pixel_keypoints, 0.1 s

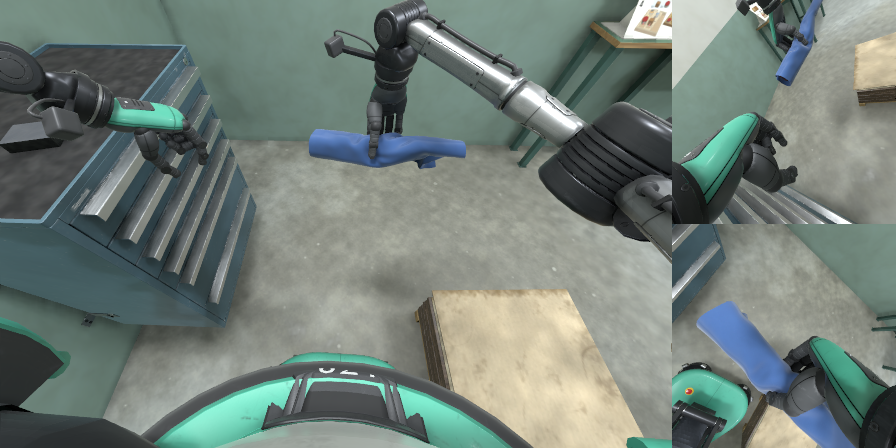R 82 -160 551, -4 93 37, 8 -37 93, 24, tips 20 18 125, 21 61 127, 4 54 126, -13 53 121, -28 51 109. L -275 -110 473, 1 56 83, -76 54 -36, 20, tips 15 -22 124, 16 -72 125, 6 -43 74, -10 -41 66, -21 -39 60. Base. Head 4 52. Camera 526, 0 -55 -83

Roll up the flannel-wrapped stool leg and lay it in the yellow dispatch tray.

R543296499537390512537387488t496523495i499486495m500494497r500499499l501498499 L313319499344417502362404498t500500500i500500500m500500500r500500500l501500499 B516501500
